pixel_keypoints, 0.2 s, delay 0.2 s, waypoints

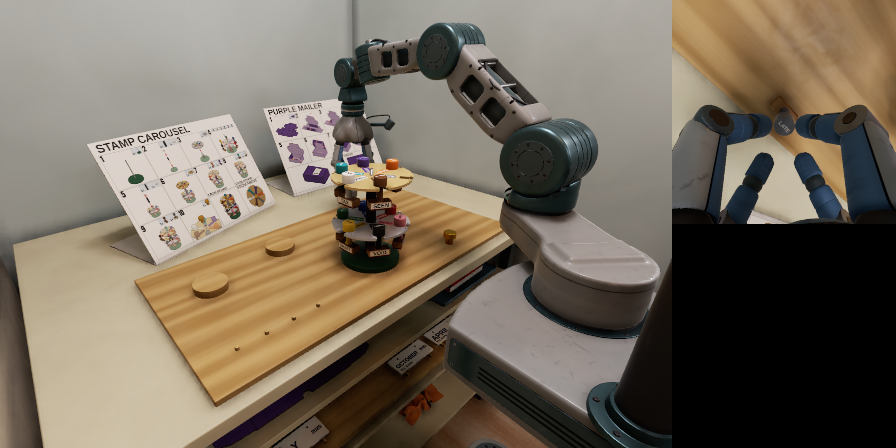R 46 -138 1044, 2 90 43, -75 30 -59, 38, tips 0 -29 158, 28 0 157, 0 28 158, -28 0 157. Base. Camera 452, -2 -90 -43

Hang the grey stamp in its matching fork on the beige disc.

R516366504524426507507434502t500500500i500500500m500501500r500500500 B500500500
